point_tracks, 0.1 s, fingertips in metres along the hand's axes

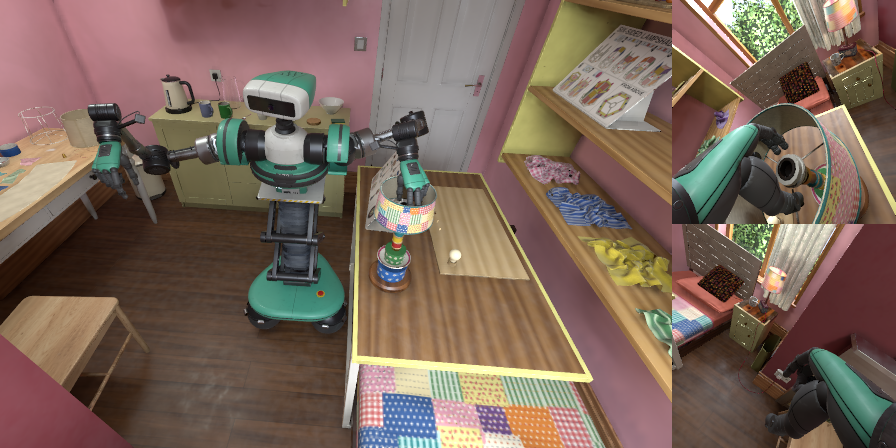R -622 -109 962, 13 76 63, 4 63 -77, 39, tips 15 10 125, 15 83 126, 6 44 74, -10 40 66, -21 39 59. L 214 -59 991, -2 77 64, -27 -62 73, 64, tips 15 -7 124, 24 -86 125, 6 -86 125, -10 -40 66, -21 -39 59. Base. Camera 1705, 3 -77 -64
0: (105.5, 150.8, 0.887)
1: (133.2, 181.8, 0.985)
2: (124.2, 192.3, 0.939)
3 thumb: (0.015, 0.010, 0.125)
4 index: (0.015, 0.083, 0.126)
5 middle: (0.006, 0.044, 0.074)
6 ring: (-0.010, 0.040, 0.066)
7 little: (-0.021, 0.039, 0.059)
10: (410.7, 170.2, 0.913)
11: (398.4, 196.3, 1.021)
12: (409.9, 212.0, 0.960)
13 thumb: (0.015, -0.007, 0.124)
14 index: (0.024, -0.086, 0.125)
15 middle: (0.006, -0.086, 0.125)
16 ring: (-0.010, -0.040, 0.066)
17 little: (-0.021, -0.039, 0.059)
base: (0.000, 0.000, 0.000)

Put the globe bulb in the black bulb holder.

0: (105.5, 150.9, 0.887)
1: (133.2, 181.8, 0.985)
2: (124.3, 192.4, 0.939)
4 index: (0.015, 0.084, 0.126)
10: (413.2, 160.8, 0.894)
11: (400.3, 188.4, 1.002)
12: (412.2, 204.0, 0.940)
13 thumb: (0.016, -0.008, 0.124)
16 ring: (-0.010, -0.040, 0.065)
